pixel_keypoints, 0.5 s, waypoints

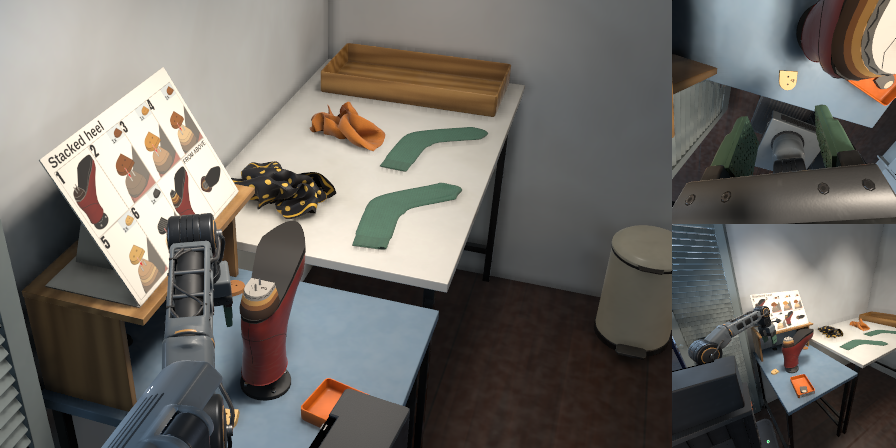R -221 160 1462, 2 75 66, 98 -14 12, 60. Base. Camera 1159, 1 -84 -53

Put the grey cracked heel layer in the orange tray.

R389487503372564508419559505 B500500500
